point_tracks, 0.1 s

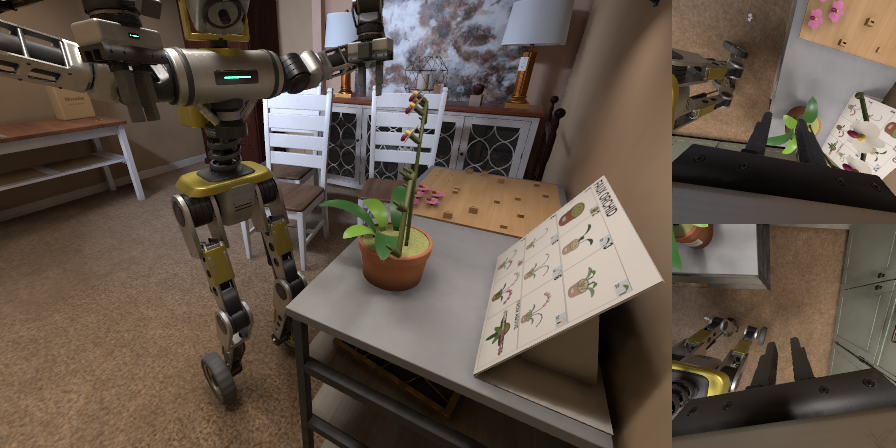R -309 -178 507, 10 92 37, -27 38 -88, 19. L 95 -361 857, 5 93 36, 88 13 -47, 34. Base. Camera 1244, 0 -89 -46
0: (117.5, 27.1, 0.463)
1: (153.2, 112.0, 0.524)
2: (133.4, 113.7, 0.490)
10: (369.3, 40.5, 0.814)
11: (379.1, 90.0, 0.845)
12: (360.9, 91.3, 0.870)
base: (0.000, 0.000, 0.000)

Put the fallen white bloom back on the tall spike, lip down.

0: (117.6, 27.2, 0.463)
1: (153.3, 112.1, 0.525)
2: (133.5, 113.8, 0.490)
10: (365.2, 40.5, 0.811)
11: (376.7, 89.8, 0.843)
12: (358.8, 91.6, 0.869)
